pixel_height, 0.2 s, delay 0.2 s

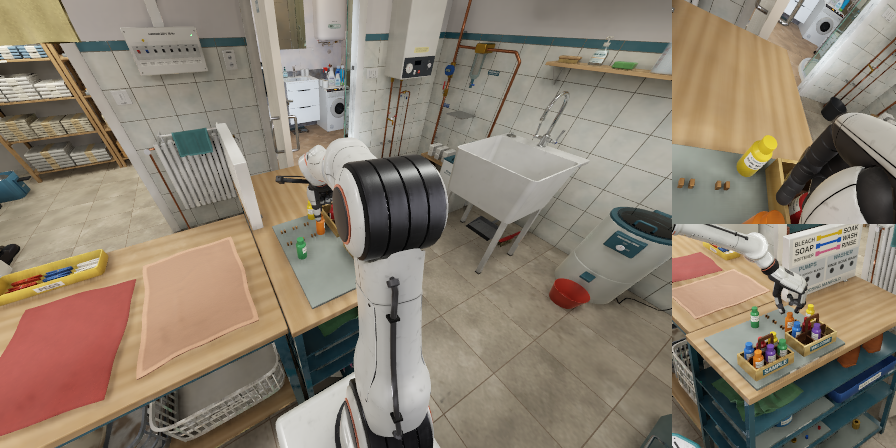R -64 553 711, 0 100 -1, 4 1 100, 18, tips 21 39 176, 21 94 178, 9 62 105, -14 57 94, -31 56 84. Base. Camera 670, 0 65 76, 100 0 0

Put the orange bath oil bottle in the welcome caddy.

R318214104500500500491t500505500i501492499m500501500r500500500l500500500 B500500500
